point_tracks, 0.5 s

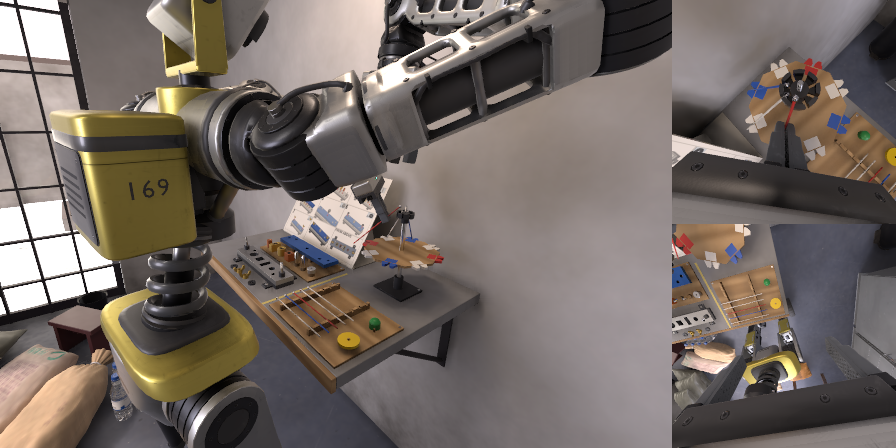R 75 -120 538, -17 96 22, 62 28 -74, 110. L 129 -18 863, 45 84 30, -31 46 -83, 2. Base. Camera 454, 3 -95 -32
0: (396.1, 72.1, 0.512)
1: (354.5, 145.7, 0.586)
2: (411.8, 154.6, 0.490)
10: (364.4, 175.7, 0.827)
11: (383.1, 217.8, 0.854)
12: (384.6, 214.2, 0.872)
base: (0.000, 0.000, 0.000)

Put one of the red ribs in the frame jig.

0: (396.1, 72.2, 0.512)
1: (354.5, 145.7, 0.586)
2: (411.9, 154.6, 0.490)
10: (362.3, 184.1, 0.837)
11: (383.8, 224.4, 0.859)
12: (385.1, 221.0, 0.876)
